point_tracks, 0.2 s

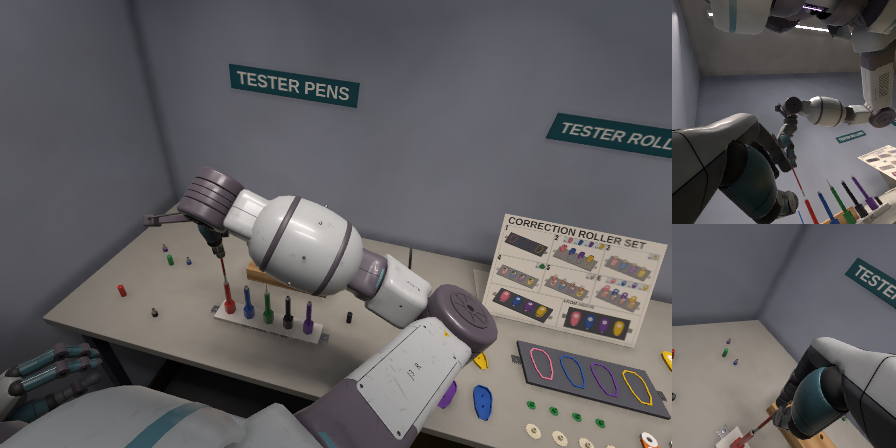R -267 50 746, -11 74 66, -21 -67 71, 0, tips 21 43 154, 25 65 155, 9 54 86. L -470 280 616, 71 -12 69, -28 86 43, 30, tips 22 -33 154, 30 -83 155, 6 -84 154. Base. Camera 1598, 8 -80 -60
0: (211.3, 204.0, 0.667)
1: (218.8, 247.9, 0.739)
2: (219.2, 241.6, 0.753)
3: (0.021, 0.043, 0.154)
4: (0.025, 0.065, 0.155)
5: (0.009, 0.054, 0.086)
10: (-3.3, 402.2, 0.533)
11: (88.0, 379.1, 0.627)
12: (86.7, 361.7, 0.605)
13: (0.022, -0.033, 0.154)
14: (0.030, -0.083, 0.155)
15: (0.006, -0.084, 0.154)
base: (0.000, 0.000, 0.000)

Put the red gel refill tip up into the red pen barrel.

0: (211.7, 206.2, 0.670)
1: (219.1, 249.7, 0.743)
2: (219.5, 243.4, 0.757)
3: (0.022, 0.050, 0.152)
4: (0.025, 0.064, 0.154)
5: (0.009, 0.054, 0.087)
10: (-3.4, 402.2, 0.533)
11: (87.9, 379.1, 0.627)
12: (86.6, 361.7, 0.605)
14: (0.030, -0.083, 0.154)
15: (0.006, -0.083, 0.154)
